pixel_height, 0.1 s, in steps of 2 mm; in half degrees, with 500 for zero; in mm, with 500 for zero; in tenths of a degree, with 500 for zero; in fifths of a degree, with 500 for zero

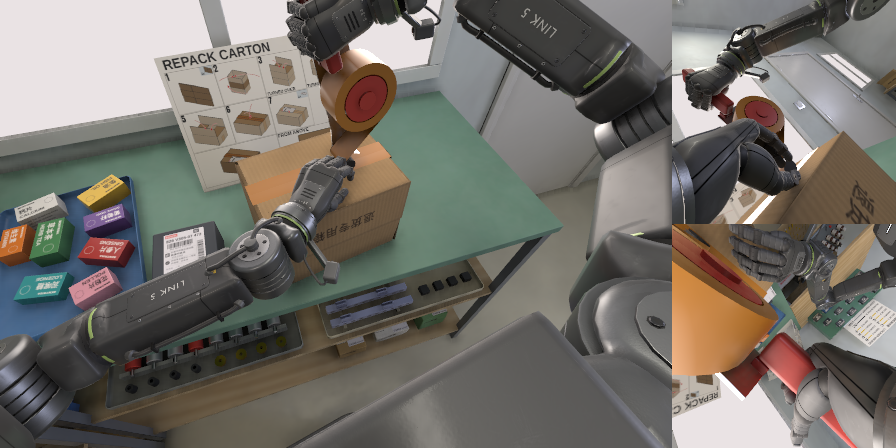R -56 192 466, -71 22 67, -56 39 -73, 2, tips -22 9 97, 13 24 72, 4 24 68, -8 20 65, -15 23 68. L 14 388 372, 38 61 69, -29 79 -54, 13, tips 15 -27 104, 17 -52 105, 3 -53 105, -11 -53 102, -23 -55 92. Base. Head -26 53. Camera 1420, 0 80 60, 100 0 0

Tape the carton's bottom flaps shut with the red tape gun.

R274040610501500499498t498517499i500499500m500499495r500498494l508499492 L343185513499500501530t493530500i500500500m500500500l500499500 B500500500
